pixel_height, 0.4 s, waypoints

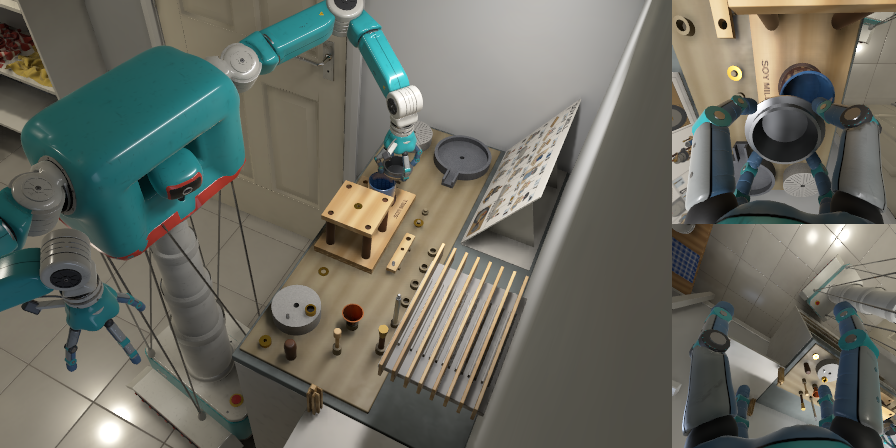R -384 906 525, 0 100 0, 61 0 79, 126, tips 0 -73 123, 72 0 123, 0 72 123, -72 0 123. L 177 1122 1172, 1 100 0, -95 1 -30, 78, tips 0 47 123, 45 0 123, 0 -44 123, -46 0 123. Base. Camera 1279, 1 76 65, 100 -1 0

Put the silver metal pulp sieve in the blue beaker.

R106334372 L383171140500500501485t500486498i478500496m500521496r522500496 B500500500
